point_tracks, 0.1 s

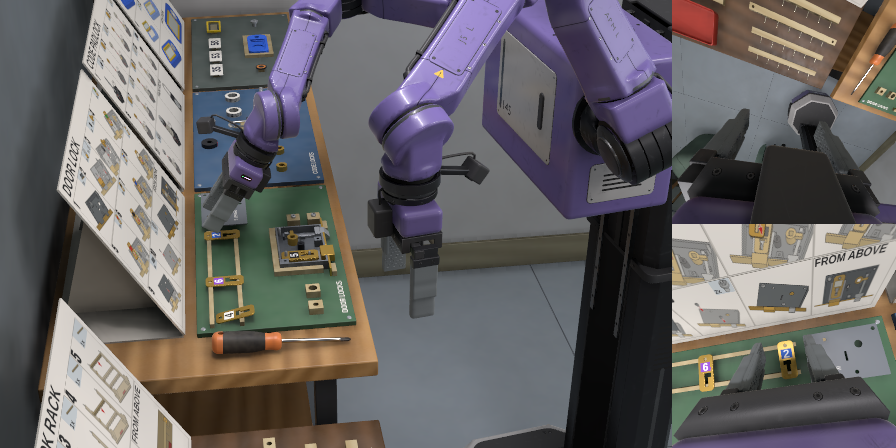R -205 -17 1869, -53 76 39, -11 -51 85, 55. L 86 70 1341, 1 86 51, -27 -49 83, 94. Base. Camera 993, -1 -86 -51
0: (248.0, 156.7, 1.822)
1: (212.8, 224.3, 1.837)
2: (212.0, 201.6, 1.900)
10: (408.4, 194.3, 1.280)
11: (391.7, 257.1, 1.389)
12: (422.3, 308.0, 1.294)
base: (0.000, 0.000, 0.000)

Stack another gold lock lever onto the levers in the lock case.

0: (248.7, 159.3, 1.824)
1: (213.3, 226.7, 1.838)
2: (212.6, 204.0, 1.902)
10: (408.6, 194.4, 1.280)
11: (391.9, 257.1, 1.389)
12: (422.5, 308.0, 1.294)
